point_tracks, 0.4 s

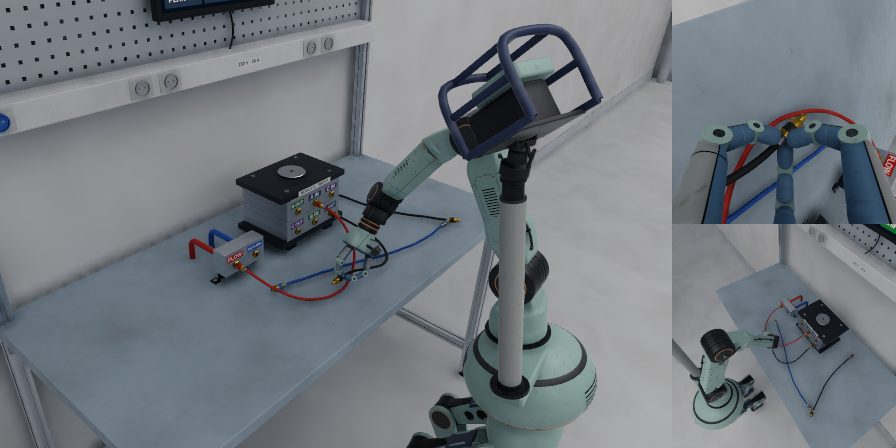R 16 150 1618, -47 88 5, -88 -47 0, 9, tips 0 -12 133, 11 6 129, -10 8 133. Base. Camera 1009, 4 -86 -51
0: (360.6, 238.7, 1.612)
1: (345.1, 278.7, 1.618)
2: (336.0, 273.9, 1.618)
3: (0.000, -0.012, 0.133)
4: (0.011, 0.006, 0.129)
5: (-0.010, 0.008, 0.133)
base: (0.000, 0.000, 0.000)

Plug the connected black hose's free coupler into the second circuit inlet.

0: (363.3, 233.8, 1.631)
1: (340.4, 268.2, 1.653)
2: (335.1, 263.7, 1.656)
3: (0.000, -0.007, 0.129)
4: (0.009, 0.005, 0.128)
5: (-0.002, 0.002, 0.127)
